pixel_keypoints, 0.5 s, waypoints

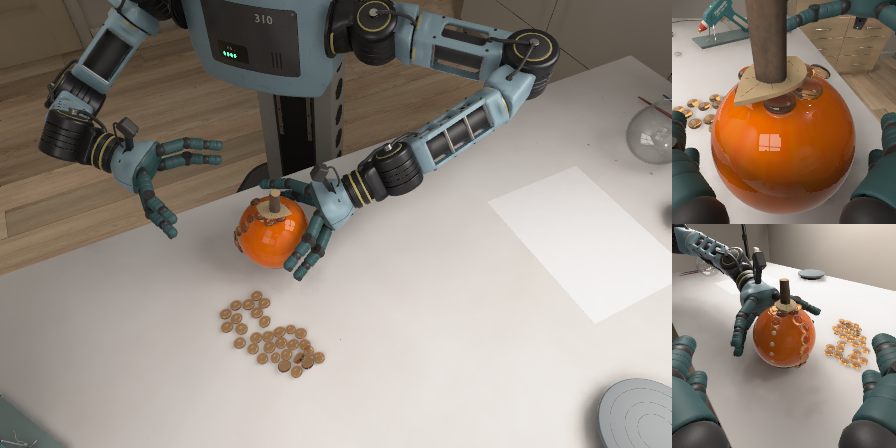R -218 -56 802, 93 37 4, -28 75 -59, 112, tips 18 -81 121, 19 81 121, -19 81 122, -19 -81 122. L -98 10 835, -89 44 12, -30 -75 58, 112, tips 19 87 118, 19 -87 118, -19 -86 119, -19 87 118. Camera 719, 0 -62 -79

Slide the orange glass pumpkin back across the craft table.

R291402498379402499343491498t500499500i500500500m500500500r500499499 L497464503425469502443560502t500500500i500501500m500500500r500500500
